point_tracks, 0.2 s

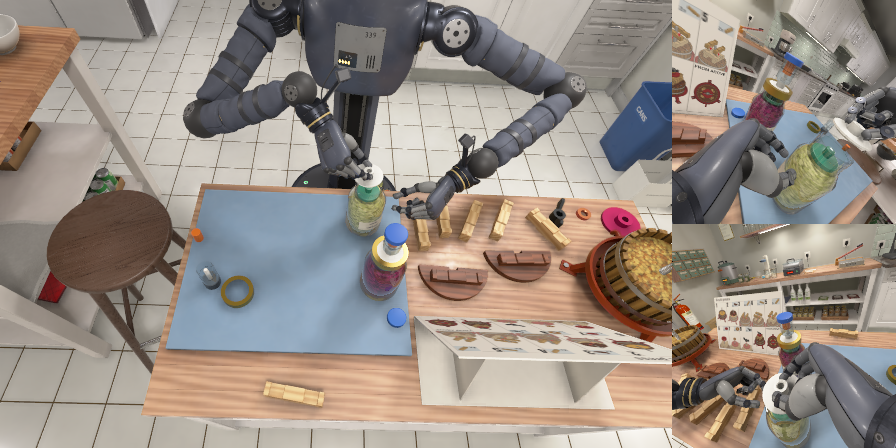R 70 -120 830, 70 38 60, -1 85 -53, 7, tips 15 32 124, 16 63 125, 7 45 63, -10 43 56, -22 42 50. L 151 -54 911, -92 7 39, 17 -84 52, 9, tips 15 -30 124, 15 -64 125, 6 -44 75, -10 -41 66, -22 -39 59. Base. Camera 874, 4 -53 -85
0: (328.2, 141.0, 0.757)
1: (366.4, 164.2, 0.837)
2: (366.8, 173.7, 0.823)
3: (0.015, 0.032, 0.124)
4: (0.016, 0.063, 0.125)
5: (0.007, 0.045, 0.063)
6: (-0.010, 0.043, 0.056)
7: (-0.022, 0.042, 0.050)
10: (447.7, 196.1, 0.864)
11: (397.2, 195.9, 0.919)
12: (396.3, 205.5, 0.903)
13: (0.015, -0.030, 0.124)
14: (0.015, -0.064, 0.125)
15: (0.006, -0.044, 0.075)
16: (-0.010, -0.041, 0.066)
17: (-0.022, -0.039, 0.059)
base: (0.000, 0.000, 0.000)

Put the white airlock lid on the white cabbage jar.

0: (331.3, 146.4, 0.770)
1: (368.9, 169.5, 0.847)
2: (369.3, 176.5, 0.837)
3: (0.016, 0.047, 0.119)
4: (0.018, 0.049, 0.121)
7: (-0.022, 0.041, 0.051)
10: (447.5, 195.8, 0.863)
11: (397.0, 195.7, 0.918)
12: (396.1, 205.2, 0.903)
15: (0.006, -0.043, 0.074)
16: (-0.010, -0.040, 0.065)
17: (-0.021, -0.039, 0.059)
